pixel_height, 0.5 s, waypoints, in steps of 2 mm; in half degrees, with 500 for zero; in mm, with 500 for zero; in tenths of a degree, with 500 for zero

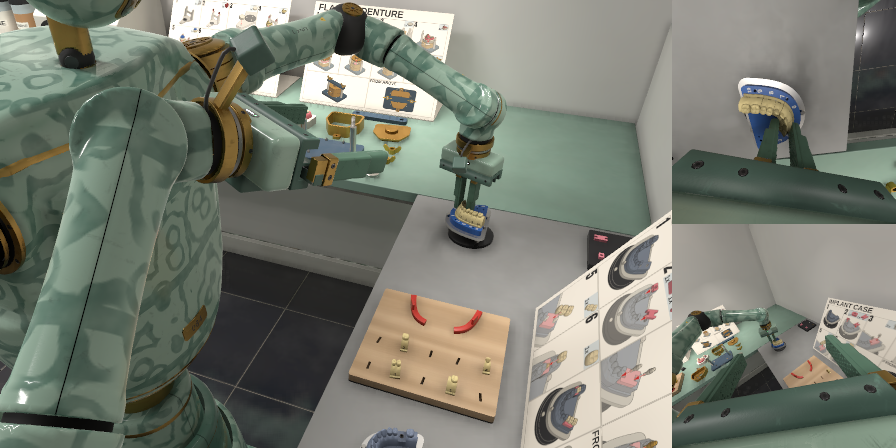R -3 246 500, 70 29 65, 66 7 -75, 110. L 261 609 932, 0 100 1, -75 0 67, 15. Base. Camera 1533, 0 58 82, 100 0 0

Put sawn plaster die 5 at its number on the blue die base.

R332136643 L464204462500499500515
